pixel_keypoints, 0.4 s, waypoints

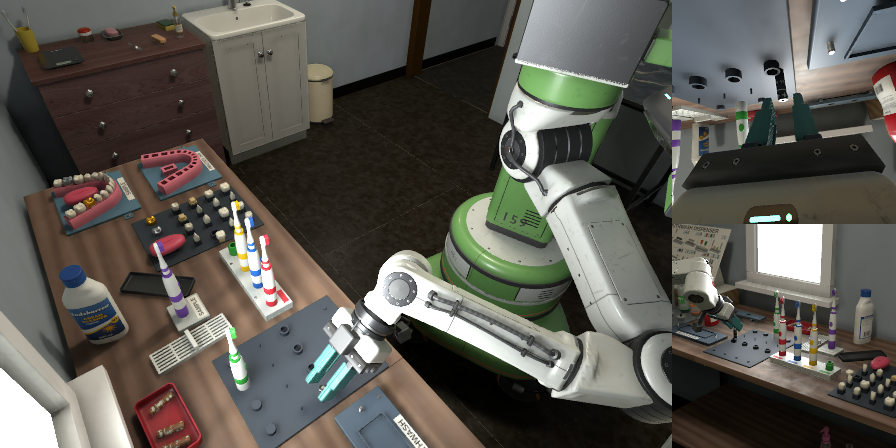R -23 258 679, -58 80 18, 59 56 -59, 26. Camera 711, 1 -73 -68

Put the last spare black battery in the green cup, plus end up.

R529655502481731491488746513
